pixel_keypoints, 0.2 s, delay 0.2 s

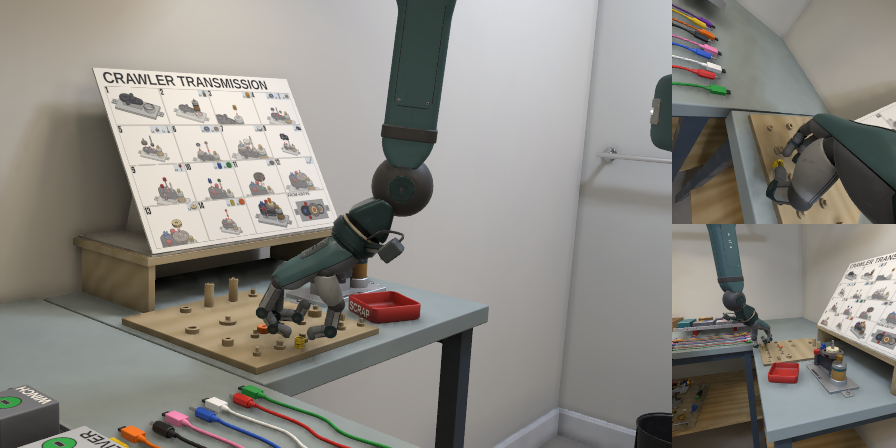R -48 148 1006, -8 98 21, -100 -9 5, 9, tips 17 29 106, 18 63 107, 6 44 74. Base. Camera 336, 5 -98 -17

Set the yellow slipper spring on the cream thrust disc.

R469540500475678500448674501t500500500i500501500m500500500 B500500500
